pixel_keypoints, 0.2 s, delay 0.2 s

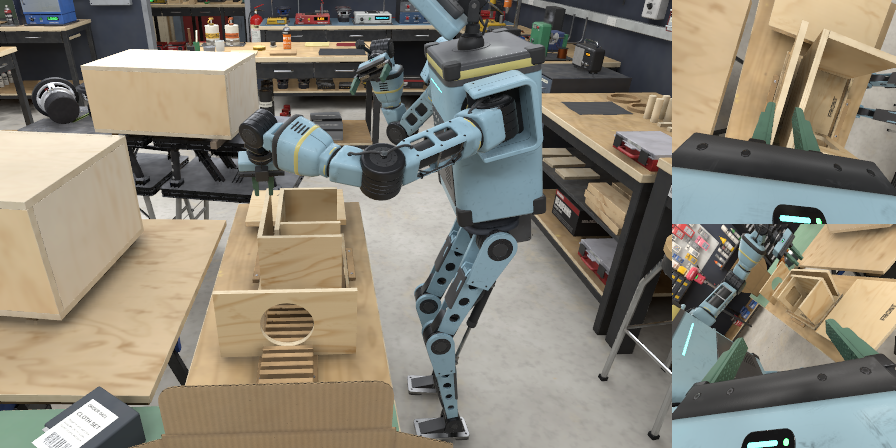R 104 -456 1692, -28 75 -60, -78 19 60, 110. L -190 -89 1363, -5 64 77, 99 -5 11, 25. Base. Camera 1606, 0 -88 -47

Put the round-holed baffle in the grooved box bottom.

R539260500 L432408450438459455421463446 B500500500
